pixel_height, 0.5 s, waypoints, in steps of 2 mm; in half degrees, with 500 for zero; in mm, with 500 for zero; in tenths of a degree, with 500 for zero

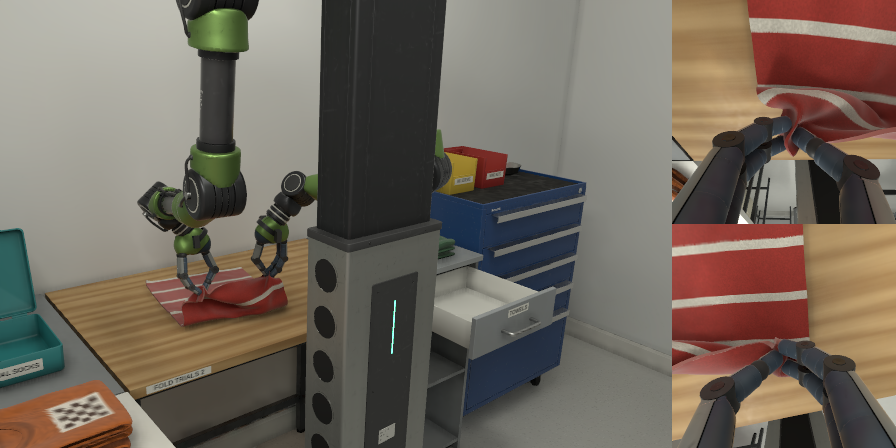R -158 587 1530, -7 99 12, 87 0 50, 0, tips 0 -10 146, 12 3 147, -12 4 147. L -325 598 1421, 14 96 -24, 86 1 50, 0, tips 0 16 144, 12 -1 145, -12 -2 147. Base. Camera 1497, 1 28 96, 100 -3 0

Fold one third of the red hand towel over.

R262272445494500496500t500525486i500482490m500481490 L192289440494500496499t500479490i500515492m500518490 B500500500
